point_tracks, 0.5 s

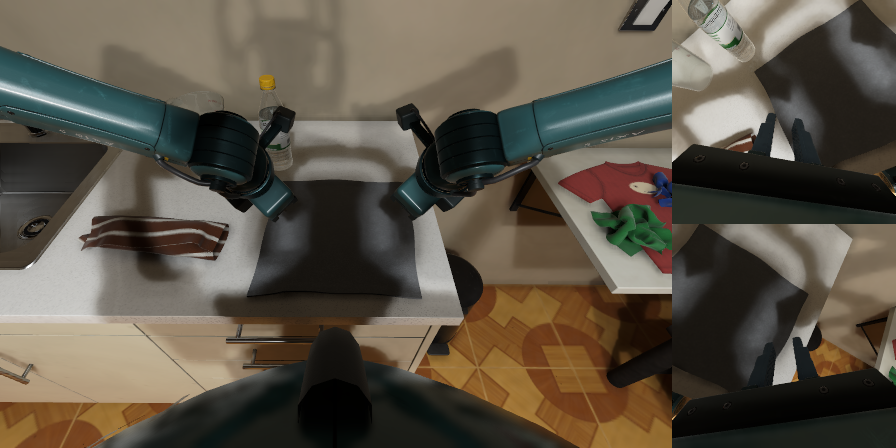R 130 -48 531, -3 14 99, 73 -67 11, 25. L -107 -46 533, 3 14 99, 71 70 -12, 24. Base. Head 0 48. Camera 1407, 0 -67 -74
0: (438.3, 173.2, 0.412)
1: (403.7, 203.5, 0.528)
2: (422.8, 185.4, 0.534)
10: (249.6, 174.5, 0.414)
11: (280.2, 204.7, 0.530)
12: (262.1, 186.5, 0.536)
base: (0.000, 0.000, 0.000)
head: (-0.002, 0.837)

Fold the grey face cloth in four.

0: (434.3, 162.5, 0.448)
1: (404.2, 209.2, 0.552)
2: (415.2, 188.4, 0.568)
10: (252.9, 164.4, 0.450)
11: (279.6, 211.2, 0.553)
12: (269.1, 189.9, 0.570)
